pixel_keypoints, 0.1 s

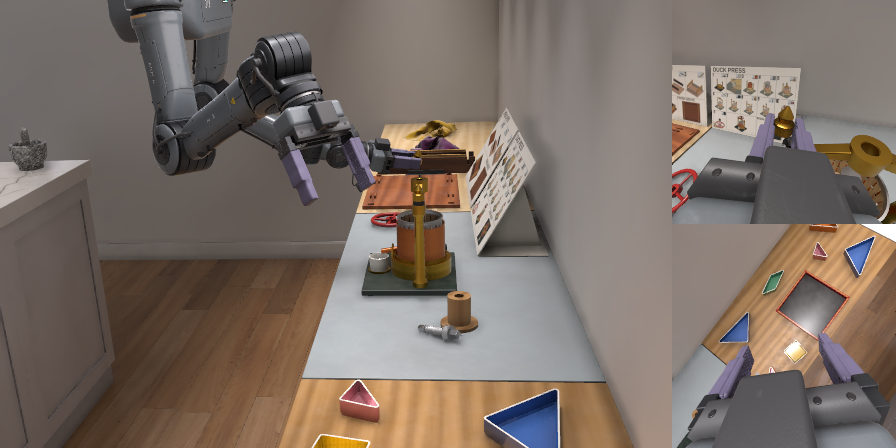R 2 -53 1091, 39 91 -15, -78 23 -58, 94. L 207 -169 2031, 97 9 22, 14 52 -84, 27. Base. Camera 758, -5 -95 -30

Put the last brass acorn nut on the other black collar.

R469332500 L534406502580411505578407494 B500500500
